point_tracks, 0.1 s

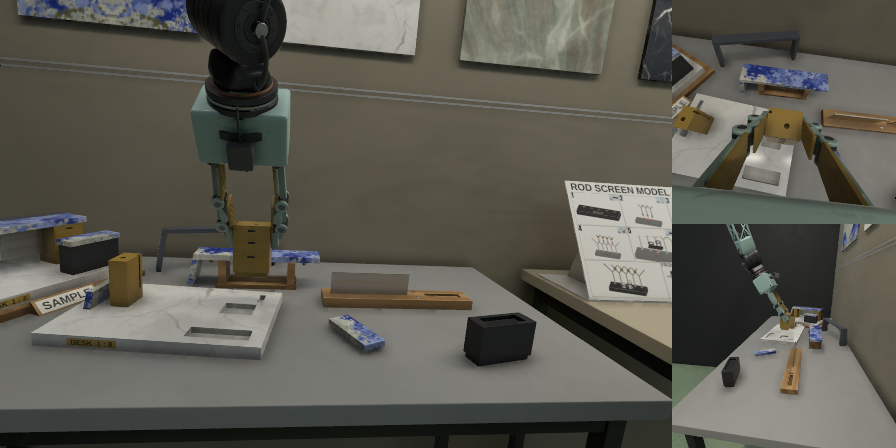R -141 12 664, -9 72 69, 100 4 9, 59. Camera 1151, 7 -98 -19
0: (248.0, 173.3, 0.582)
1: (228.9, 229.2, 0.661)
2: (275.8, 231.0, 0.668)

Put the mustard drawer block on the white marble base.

0: (229.7, 194.9, 0.568)
1: (219.7, 246.8, 0.654)
2: (258.7, 249.4, 0.655)
